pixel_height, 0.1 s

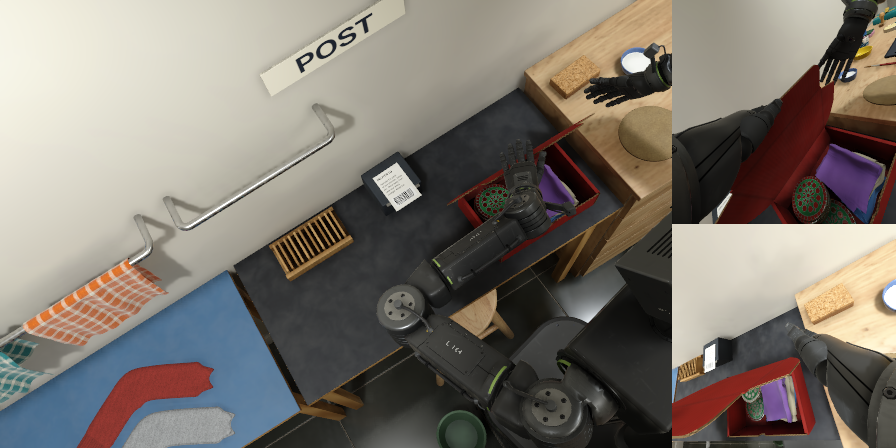R 348 1258 705, -75 36 -56, -20 68 71, 25, tips 47 87 62, 23 121 81, 4 129 85, -15 122 82, -34 104 70. L 181 1247 535, 16 97 20, 7 19 -98, 25, tips 47 -87 62, 23 -121 81, 3 -129 85, -15 -122 82, -34 -103 71. Base. Camera 1502, -18 92 35, 98 19 0

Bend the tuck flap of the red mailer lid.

R598108244500500500501t500500500i500499501m500500500r500500500l500500500 L528182252501500501499i499501501m500500500r500500500l501501501
